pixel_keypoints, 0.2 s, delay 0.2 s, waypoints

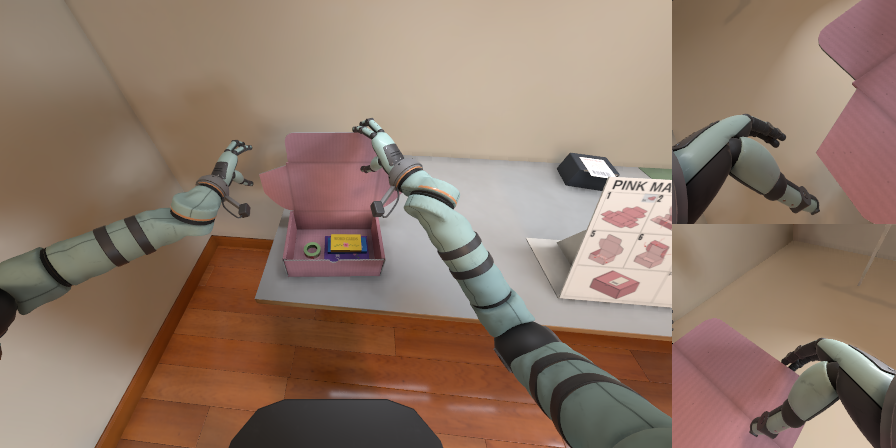R 56 -164 527, -45 -24 86, -19 -92 -35, 72, tips 13 -3 104, 18 82 106, 3 81 105. L -222 -147 609, 23 -19 95, 1 98 19, 75, tips 13 5 105, 18 -83 106, 3 -84 105. Base. Head 0 41. Camera 579, 0 -66 -75

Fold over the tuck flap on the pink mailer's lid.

R551374581521407561515351570i500500500m500500500 L388401522421432516418380520t500500500i500500500m500500500 B500500500 E500500
